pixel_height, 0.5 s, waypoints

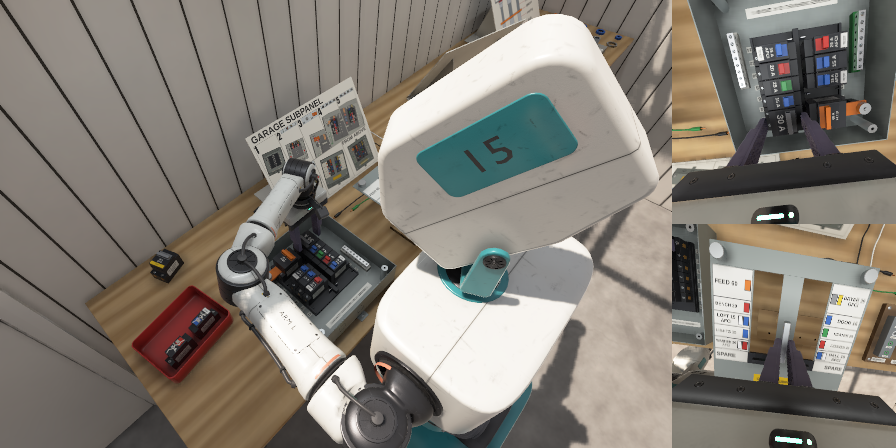R 244 758 727, 0 100 0, 69 0 72, 12. L -93 870 607, 0 100 0, -68 0 -73, 62. Base. Camera 946, -1 80 60, 100 1 0

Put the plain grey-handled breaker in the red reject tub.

R428176192500500500489 L307237078501501500475 B500500500
